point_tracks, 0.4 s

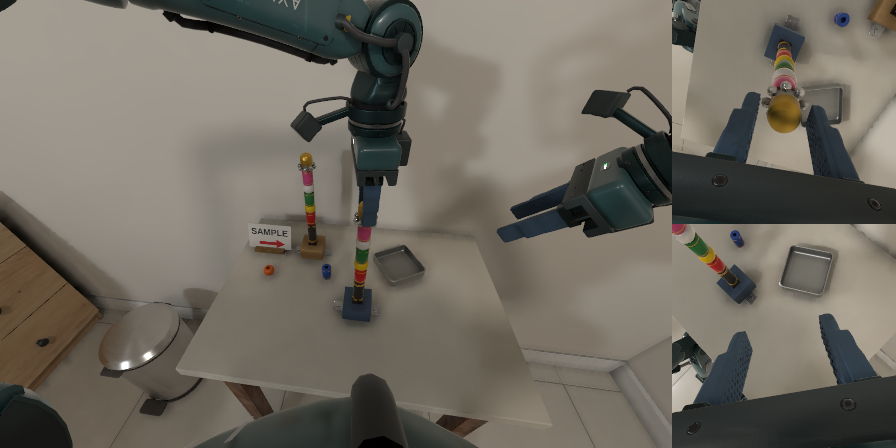R 256 -4 356, -44 35 83, 67 -48 56, 57. L 48 -24 384, 1 76 65, -2 -65 76, 40. Base. Camera 510, 0 -76 -65
0: (636.9, 177.6, 0.257)
1: (507.7, 233.8, 0.334)
2: (522.4, 207.8, 0.377)
10: (372.9, 128.3, 0.306)
11: (364.0, 196.1, 0.407)
12: (368.5, 219.6, 0.362)
base: (0.000, 0.000, 0.000)

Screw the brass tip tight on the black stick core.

10: (372.9, 128.3, 0.307)
11: (365.4, 203.3, 0.392)
12: (366.9, 211.1, 0.377)
